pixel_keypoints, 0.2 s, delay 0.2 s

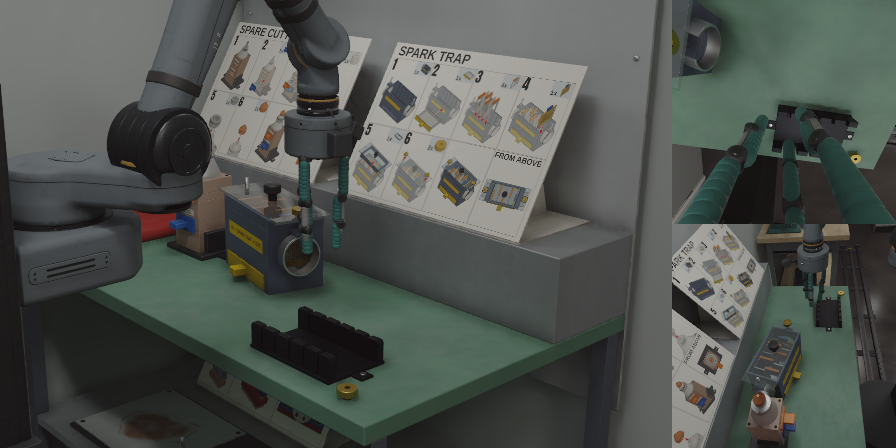R -30 24 1582, -1 96 29, 100 0 6, 44. Camera 625, 1 -96 -29

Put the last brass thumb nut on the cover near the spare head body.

R492459449473582438507570460
